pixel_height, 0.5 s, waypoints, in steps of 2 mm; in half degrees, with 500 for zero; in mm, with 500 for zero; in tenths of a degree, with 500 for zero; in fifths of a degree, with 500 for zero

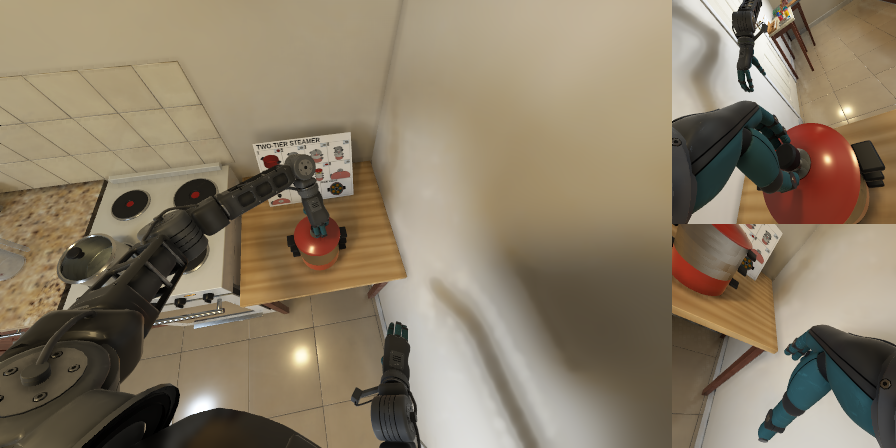R 165 762 -23, 20 98 8, 23 -13 96, 96, tips 15 -12 123, 21 106 124, 4 106 125, -13 107 122. L -69 698 343, 0 100 1, -46 0 89, 42, tips 15 -18 124, 24 -75 125, 6 -75 125, -10 -42 59. Base. Head 25 63. Camera 1750, 0 89 45, 100 0 0

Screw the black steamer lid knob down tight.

R390345494i500500500r500500500 L314226527499374500501t500500500i500500500m500500500r500502507 B500500500
